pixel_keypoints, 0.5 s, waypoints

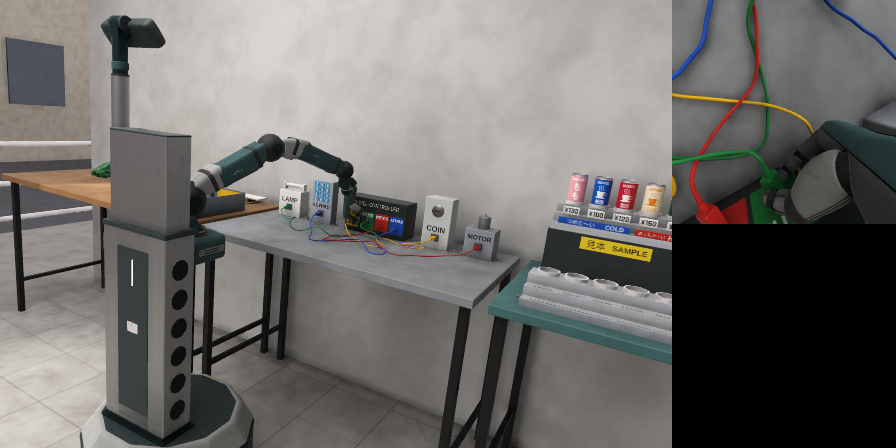R 117 -9 2087, 76 62 20, -62 61 49, 3, tips 18 35 124, 17 61 125, 6 45 62. Base. Camera 1293, 9 -97 -22

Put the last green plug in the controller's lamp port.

R505468501528494502526497499t501517493i502484494m500500500
